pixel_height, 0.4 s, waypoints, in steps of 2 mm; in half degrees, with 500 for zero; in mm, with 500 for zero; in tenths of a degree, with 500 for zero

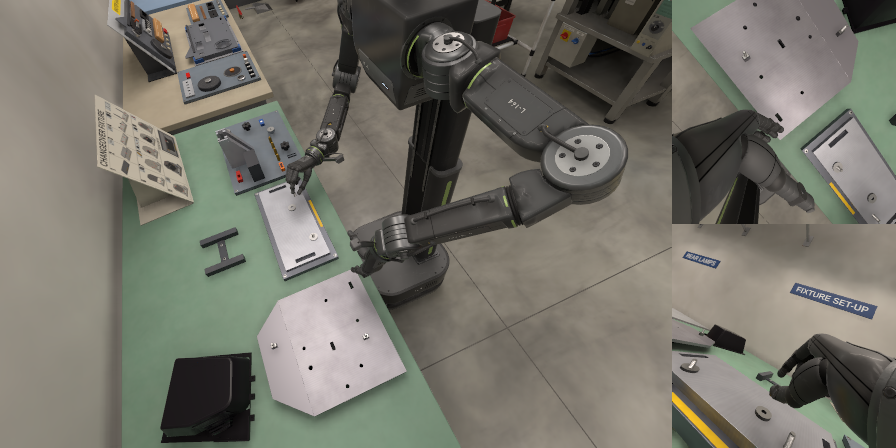R -203 730 644, -33 65 -68, -55 -72 -42, 6, tips 12 26 104, 13 52 105, 6 37 62, -8 35 54, -18 33 50. L -30 680 385, -53 48 69, -4 -84 55, 81, tips 13 11 103, 17 -89 104, 3 -90 105, -11 -90 102, -24 -88 86. Base. Camera 1701, -9 82 57, 99 11 0

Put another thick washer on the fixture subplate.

R295189487500500500504t500496501i499506501m500500500r500499501l500500500 L352251511499500498500t500500500i500500500m500501500r500501500 B500500500
